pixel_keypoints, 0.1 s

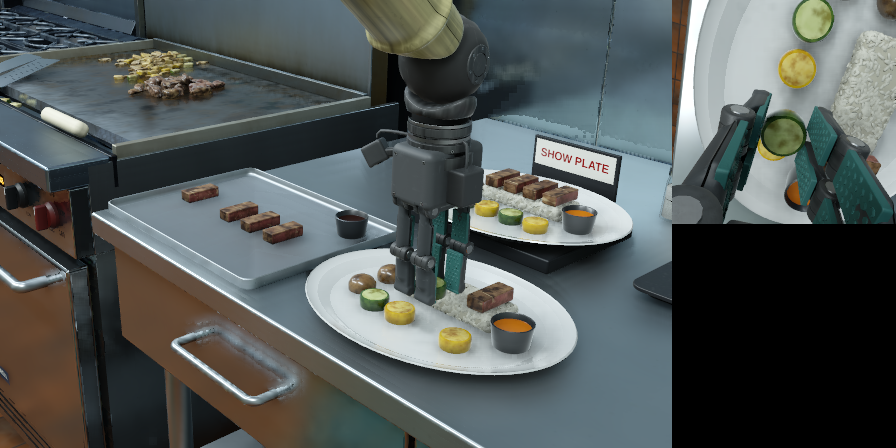R 100 55 909, -1 93 37, 76 -23 61, 32. Camera 458, 2 -93 -37

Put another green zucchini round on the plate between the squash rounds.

R599426504577595505608576502
